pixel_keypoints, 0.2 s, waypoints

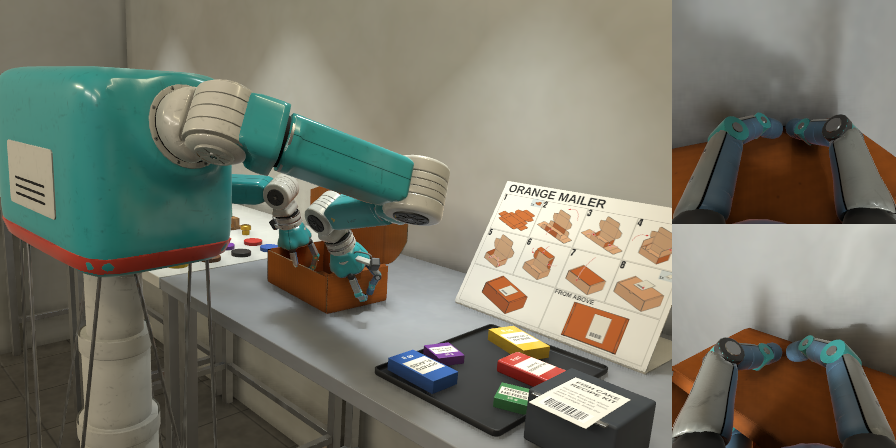R 60 148 1294, 36 79 49, -93 29 23, 12, tips 0 -12 120, 12 0 120, 0 13 120, -11 0 120. L -82 114 1487, 21 89 41, 15 -44 89, 15, tips 0 12 121, 11 0 120, 0 -16 119, -15 0 122. Base. Camera 448, 4 -98 -21

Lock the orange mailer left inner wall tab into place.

R507537501532600501523603500t500524481i466500468m500467471r534500468 L451508494468564495466571504t500498499i494500497m500502500r508500496 B500500500
